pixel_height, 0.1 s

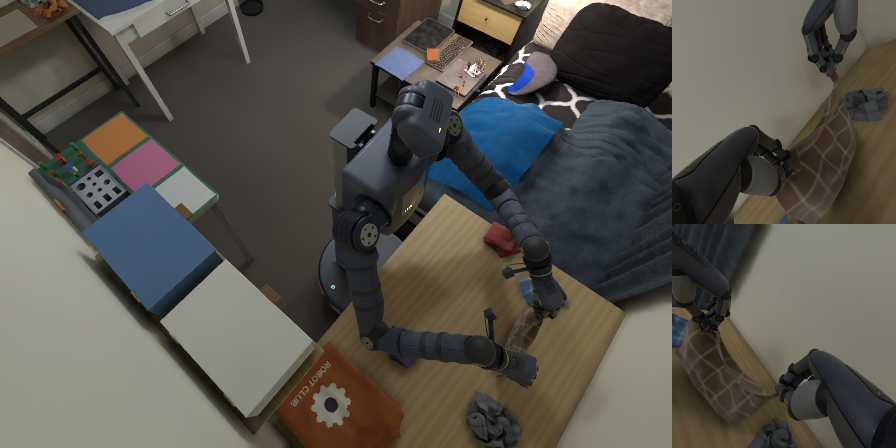R 473 1082 80, 25 96 -6, 94 -26 -24, 0, tips 14 52 119, 21 55 125, 4 54 124, -13 51 122, -27 53 109. L 589 1125 239, 11 97 -23, -40 26 88, 0, tips 17 -51 119, 23 -56 126, 3 -52 124, -13 -50 121, -28 -52 109. Base. Camera 1310, -3 90 44, 100 3 0

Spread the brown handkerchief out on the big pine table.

R520365238499500497500t505517491i499484493m500493497r500501500l500500500 L544308210497499498500t502482489i496517492m501506497r500500500l501501500 B500500500
